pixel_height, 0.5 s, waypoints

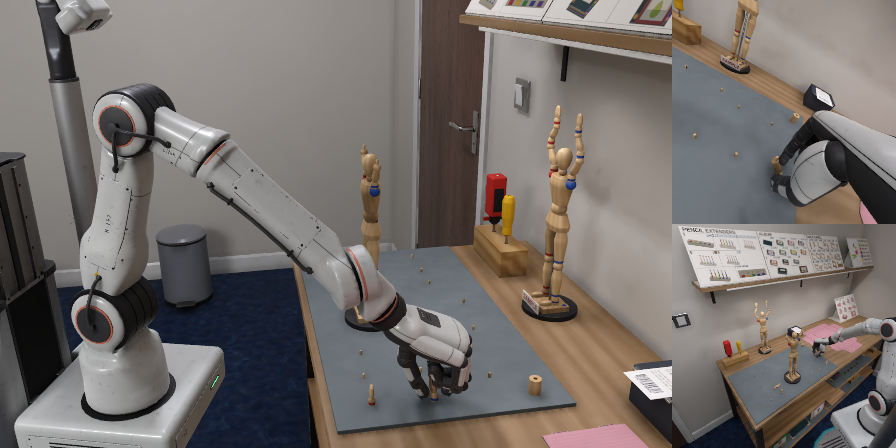R 154 661 934, 5 99 13, 100 -5 5, 7, tips 21 46 176, 22 87 178, 9 62 105, -14 58 93, -30 55 84. Camera 697, -1 35 94, 100 3 0

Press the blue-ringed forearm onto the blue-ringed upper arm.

R434386036500500500493t500504500i500493500m500500500r500500499l500501499
